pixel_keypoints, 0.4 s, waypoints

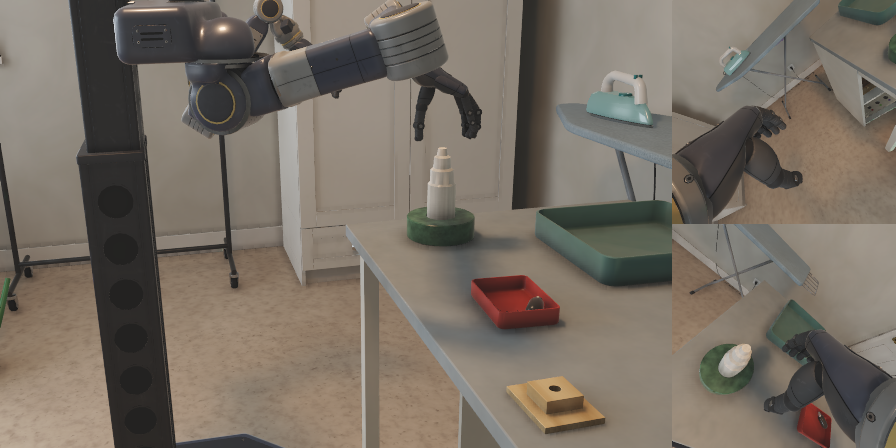R 205 -175 1426, 3 95 31, 97 -10 22, 81, tips 15 -2 125, 21 95 126, 4 95 125, -12 95 122, -27 93 108. L -44 -324 1856, 2 95 30, -98 8 -20, 73, tips 15 -3 124, 21 -91 125, 4 -91 125, -12 -92 122, -28 -93 108. Base. Camera 1312, -2 -95 -31

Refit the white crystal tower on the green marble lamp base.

R608271457580374457634367459t500497500i500503500m500503500r500503500l499505497 L480231500465306500498303499t500500500i500500500m500500500r500500500l500499500 B500500500
